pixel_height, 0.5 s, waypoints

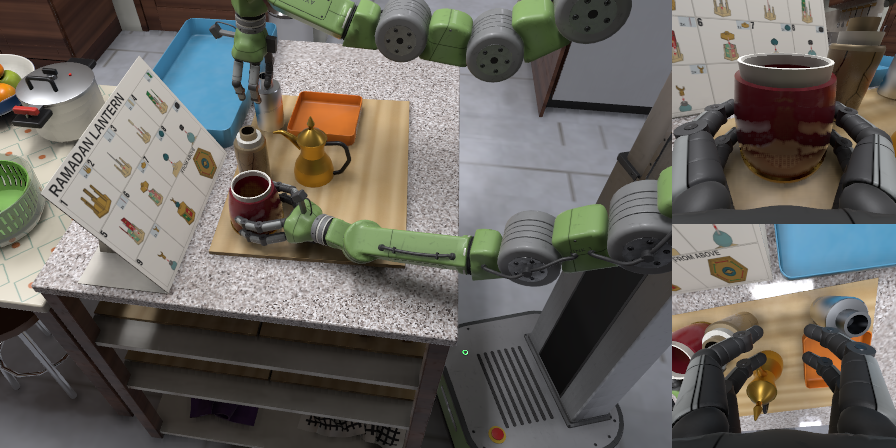R -194 688 1010, -8 100 2, 25 0 97, 44, tips 18 -30 146, 18 30 146, -18 30 147, -18 -30 146. L -177 826 774, -86 14 50, 50 0 87, 100, tips 18 58 148, 18 -58 147, -18 -59 147, -18 59 147. Base. Camera 879, -1 75 66, 100 2 0

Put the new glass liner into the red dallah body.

R262061195504516509499t500500500i500500500m500501500 L259208053500500500485t500469499i501553492m501554492r500440490 B500500500
